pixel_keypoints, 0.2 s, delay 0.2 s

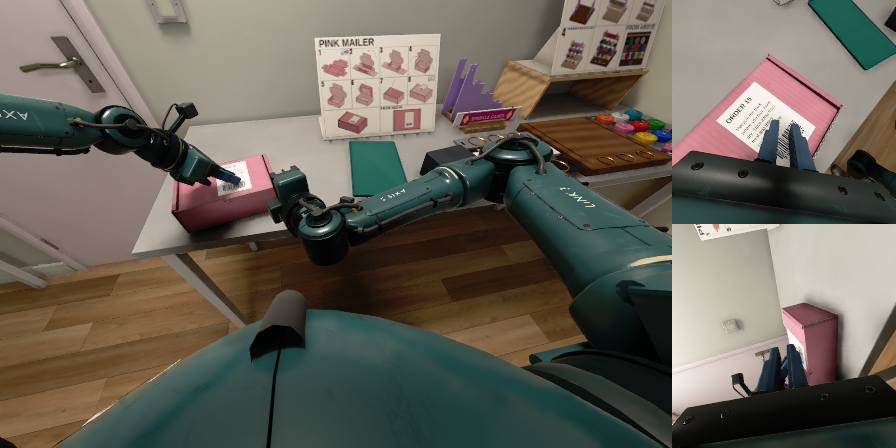R -118 -82 456, -49 -48 73, 12 79 60, 10. L -247 -110 531, 42 16 89, 74 51 -44, 15. Base. Head -10 49. Camera 418, 0 -65 -76

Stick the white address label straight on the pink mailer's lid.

R463476504436414476446460529 L340390483401434471386416501 B500500500
